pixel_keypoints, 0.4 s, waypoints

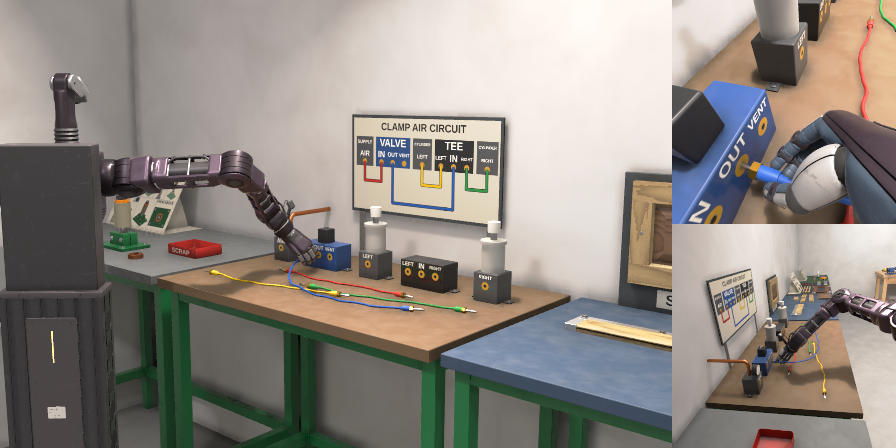R -82 98 2491, 26 61 75, 73 39 -56, 11, tips 13 28 104, 18 52 106, 3 51 105, -11 51 102, -24 52 92. Base. Camera 549, 0 -99 -16

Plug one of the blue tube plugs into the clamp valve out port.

R462511500471543499476547501t502522490i499488495m500493497r500495500l500495500 B500500500
